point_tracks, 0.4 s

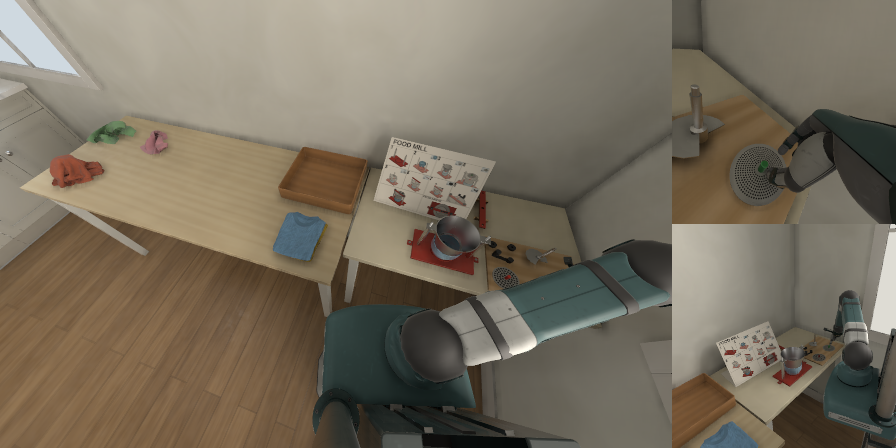R 821 229 806, 2 30 95, 100 7 -4, 13, tips 15 26 124, 16 65 125, 6 44 74. Base. Head 2 56. Camera 863, 0 -55 -83
0: (600.2, 285.4, 0.691)
1: (558.3, 286.4, 0.806)
2: (568.0, 287.1, 0.805)
3: (0.015, 0.026, 0.124)
4: (0.016, 0.065, 0.125)
5: (0.006, 0.044, 0.074)
base: (0.000, 0.000, 0.000)
head: (0.029, 0.984)

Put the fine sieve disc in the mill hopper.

0: (590.4, 285.1, 0.719)
1: (551.1, 286.1, 0.834)
2: (561.1, 286.7, 0.833)
3: (0.015, 0.025, 0.124)
4: (0.015, 0.068, 0.125)
head: (0.027, 0.984)
